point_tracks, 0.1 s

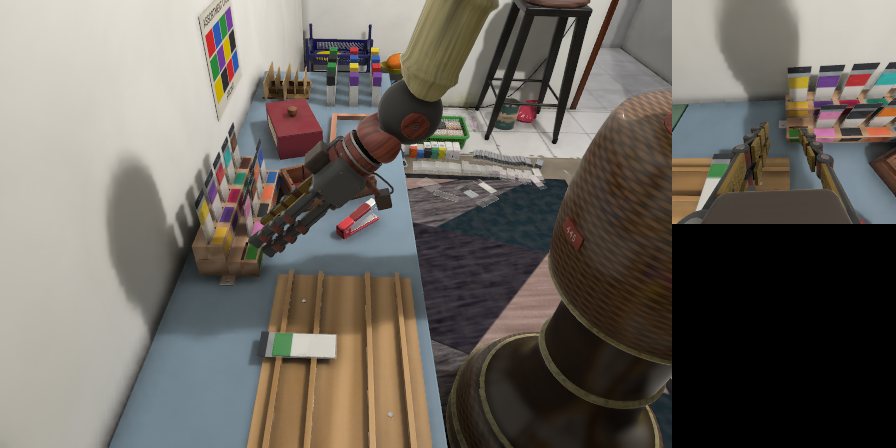R -103 8 669, -72 55 43, -1 -62 78, 48. Camera 553, 0 -76 -65
0: (323.1, 182.8, 0.617)
1: (266.7, 242.1, 0.643)
2: (271.7, 214.7, 0.695)

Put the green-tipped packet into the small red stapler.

0: (311.9, 186.7, 0.593)
1: (265.8, 255.8, 0.625)
2: (270.6, 227.3, 0.679)
